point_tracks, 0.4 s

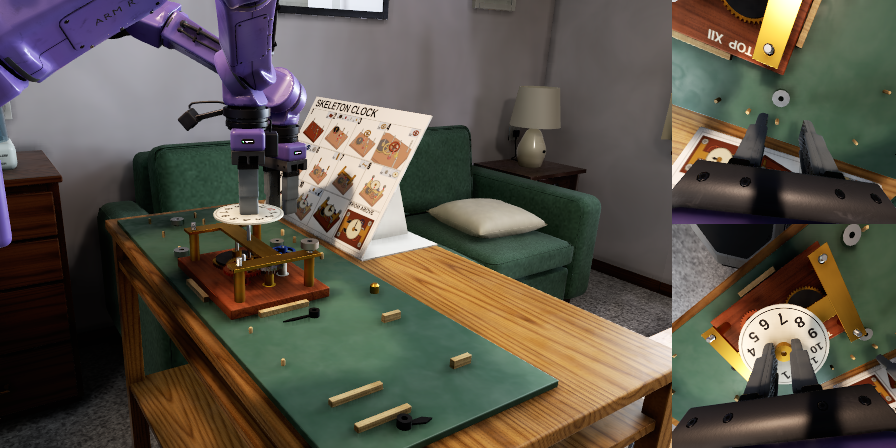R -138 -31 898, -3 95 30, -17 -30 94, 20. L -105 -37 1092, -3 96 29, -70 -23 68, 40. Base. Camera 1179, 3 -95 -30
0: (246.1, 127.1, 0.862)
1: (248.0, 206.8, 0.879)
2: (247.4, 200.0, 0.916)
10: (280.0, 141.4, 1.057)
11: (270.4, 200.6, 1.113)
12: (290.2, 207.0, 1.072)
base: (0.000, 0.000, 0.000)

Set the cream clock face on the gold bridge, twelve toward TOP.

0: (246.0, 132.9, 0.864)
1: (247.8, 210.5, 0.891)
2: (247.5, 207.0, 0.909)
10: (279.9, 141.4, 1.057)
11: (270.4, 200.5, 1.112)
12: (290.1, 207.0, 1.071)
